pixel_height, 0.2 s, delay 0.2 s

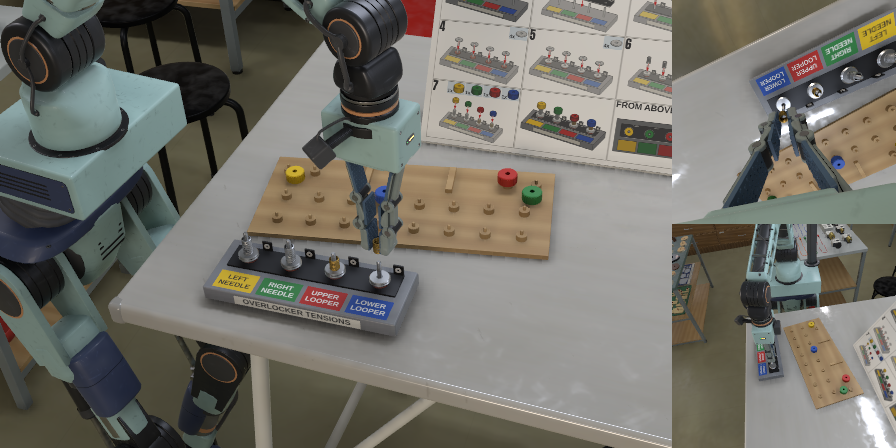R -10 766 914, 0 100 0, -87 0 50, 12. Base. Camera 870, -5 63 77, 100 8 0

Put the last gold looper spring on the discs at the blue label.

R378245086500500499496 B500500500
